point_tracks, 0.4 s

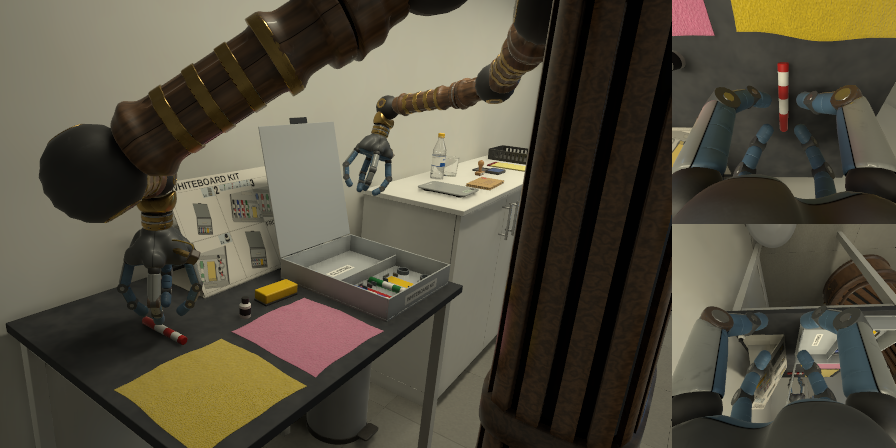R 91 -127 1690, -31 95 -4, 16 1 -99, 69, tips 0 -44 179, 45 0 179, 0 44 179, -44 0 178. L -364 175 1047, -5 95 30, 15 30 -94, 56, tips 0 38 179, 37 0 179, 0 -38 179, -38 0 179. Base. Camera 560, 6 -95 -30
0: (372.7, 151.8, 1.694)
1: (359.2, 186.1, 1.734)
2: (364.7, 184.6, 1.646)
3: (0.000, -0.044, 0.179)
4: (0.045, 0.000, 0.179)
5: (0.000, 0.044, 0.179)
6: (-0.044, 0.000, 0.178)
10: (158.2, 253.2, 1.011)
11: (158.0, 315.5, 1.011)
12: (164.4, 298.7, 1.083)
13: (0.000, 0.038, 0.179)
14: (0.037, 0.000, 0.179)
15: (0.000, -0.038, 0.179)
16: (-0.038, 0.000, 0.179)
base: (0.000, 0.000, 0.000)

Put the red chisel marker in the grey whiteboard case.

0: (372.7, 151.8, 1.694)
1: (359.2, 186.2, 1.734)
2: (364.7, 184.6, 1.646)
4: (0.044, 0.000, 0.179)
10: (159.9, 269.8, 1.023)
11: (159.6, 331.3, 1.023)
12: (165.9, 313.6, 1.095)
16: (-0.037, 0.000, 0.179)
